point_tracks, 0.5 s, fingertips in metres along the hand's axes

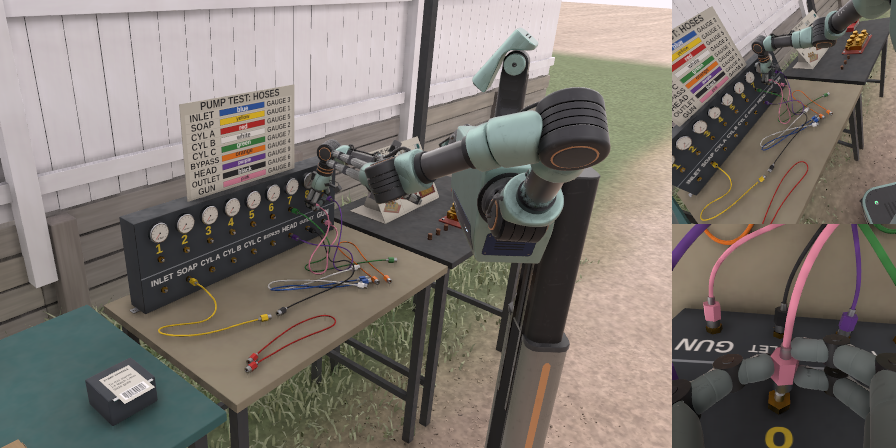R -73 -60 2106, -21 83 51, -55 33 -77, 10, tips 0 -15 129, 12 12 131, -12 14 131. L 86 -97 1248, -3 -8 100, 90 44 6, 126, tips 0 102 126, 12 -103 129, -12 -103 129. Base. Camera 981, 3 -91 -42
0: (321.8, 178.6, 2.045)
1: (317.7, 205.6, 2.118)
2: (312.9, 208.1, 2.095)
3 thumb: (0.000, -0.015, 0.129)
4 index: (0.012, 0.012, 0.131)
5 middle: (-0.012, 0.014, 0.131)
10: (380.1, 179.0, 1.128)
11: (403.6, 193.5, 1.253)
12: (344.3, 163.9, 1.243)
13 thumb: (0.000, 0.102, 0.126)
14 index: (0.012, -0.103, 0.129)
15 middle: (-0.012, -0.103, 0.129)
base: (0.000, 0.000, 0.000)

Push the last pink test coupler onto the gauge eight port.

0: (318.3, 177.1, 2.055)
1: (313.7, 204.5, 2.124)
2: (310.5, 206.1, 2.108)
3 thumb: (0.000, -0.001, 0.120)
4 index: (0.012, 0.000, 0.124)
5 middle: (-0.012, 0.000, 0.124)
10: (380.7, 179.0, 1.128)
11: (404.1, 193.5, 1.252)
12: (344.8, 163.9, 1.243)
13 thumb: (0.000, 0.102, 0.125)
14 index: (0.012, -0.103, 0.128)
15 middle: (-0.012, -0.103, 0.128)
